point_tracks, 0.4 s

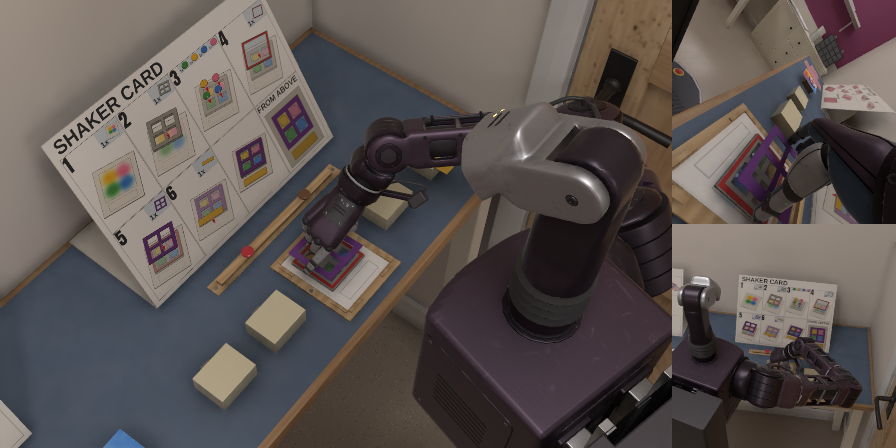R -15 39 1317, -21 43 88, -61 64 -46, 54, tips 12 -7 104, 13 81 105, 5 37 55, -9 35 49, -18 34 45. Base. Camera 1150, 0 -57 -82
0: (342.1, 213.8, 1.212)
1: (340.1, 233.0, 1.334)
2: (309.3, 265.8, 1.300)
3: (0.012, -0.007, 0.104)
4: (0.013, 0.081, 0.105)
5: (0.005, 0.037, 0.055)
6: (-0.009, 0.035, 0.049)
7: (-0.018, 0.034, 0.045)
base: (0.000, 0.000, 0.000)

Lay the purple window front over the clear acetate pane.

0: (344.4, 216.9, 1.227)
1: (339.4, 238.7, 1.346)
2: (315.1, 264.8, 1.319)
3: (0.013, 0.001, 0.106)
4: (0.013, 0.073, 0.106)
5: (0.005, 0.038, 0.055)
6: (-0.009, 0.034, 0.049)
